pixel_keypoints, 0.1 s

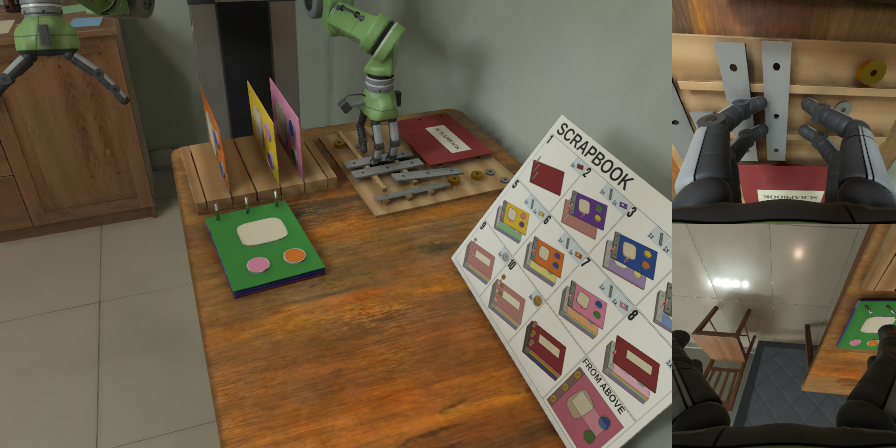R -459 -188 954, 4 96 28, 93 -14 34, 126, tips 18 -101 127, 18 101 129, -18 102 129, -18 -103 128. L 89 -159 1264, 0 80 59, -36 -56 75, 37, tips 18 26 147, 18 -27 147, -18 -27 147, -18 26 147. Base. Camera 654, 0 -81 -59

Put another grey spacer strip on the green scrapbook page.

R212218500177336500272326500t500500500i500501499m500500500r500500500 L540314506532379506542397506t500500500i500500500m500500500r500500500 B500500500
